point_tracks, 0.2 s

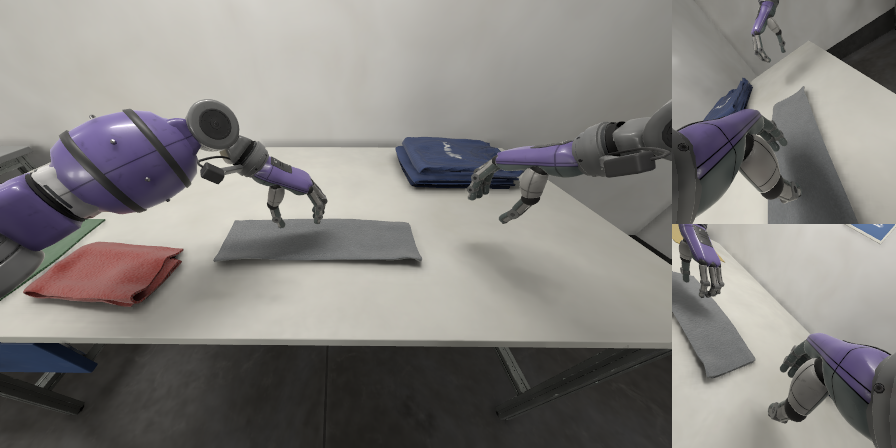R 282 -36 409, -6 68 73, -42 -69 60, 50, tips 15 14 124, 21 79 125, 4 79 125, -13 80 122. L -78 -9 474, 4 75 66, -98 17 -14, 59, tips 15 -10 124, 21 -84 125, 4 -84 125, -13 -85 122. Base. Head 0 40. Camera 1170, 0 -76 -64
0: (537.0, 141.2, 0.320)
1: (506.0, 216.1, 0.388)
2: (474.3, 191.7, 0.429)
3: (0.015, 0.014, 0.124)
4: (0.021, 0.079, 0.125)
5: (0.004, 0.079, 0.125)
6: (-0.013, 0.080, 0.122)
10: (288.0, 166.7, 0.395)
11: (279.3, 221.9, 0.469)
12: (316.5, 215.6, 0.480)
13: (0.015, -0.010, 0.124)
14: (0.021, -0.084, 0.125)
15: (0.004, -0.084, 0.125)
16: (-0.013, -0.085, 0.122)
base: (0.000, 0.000, 0.000)
head: (0.000, 0.701)

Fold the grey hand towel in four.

0: (536.9, 141.3, 0.321)
1: (506.0, 216.2, 0.388)
2: (474.1, 191.7, 0.430)
5: (0.004, 0.080, 0.125)
6: (-0.013, 0.079, 0.122)
10: (299.8, 170.7, 0.403)
11: (288.5, 222.8, 0.480)
12: (325.3, 219.3, 0.485)
